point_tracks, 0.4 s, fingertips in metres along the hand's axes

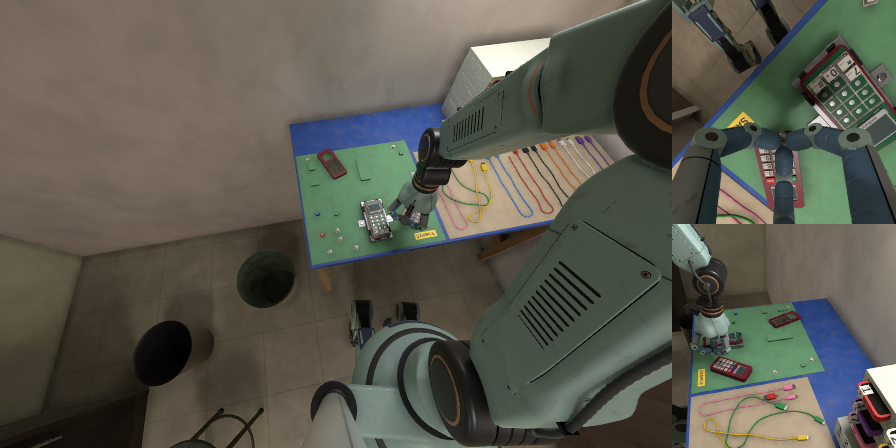R 199 -12 639, -2 53 85, -45 -76 46, 7, tips 0 -13 133, 9 5 133, -9 5 133. Base. Camera 619, 0 -41 -91
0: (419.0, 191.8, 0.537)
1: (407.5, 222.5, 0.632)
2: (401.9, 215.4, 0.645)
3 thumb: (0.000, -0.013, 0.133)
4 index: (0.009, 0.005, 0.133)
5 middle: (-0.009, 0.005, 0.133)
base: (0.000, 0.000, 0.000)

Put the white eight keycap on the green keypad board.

0: (394.5, 194.7, 0.534)
1: (382.1, 226.8, 0.625)
2: (379.8, 221.1, 0.636)
3 thumb: (0.000, -0.008, 0.130)
4 index: (0.003, 0.002, 0.128)
5 middle: (-0.003, 0.002, 0.128)
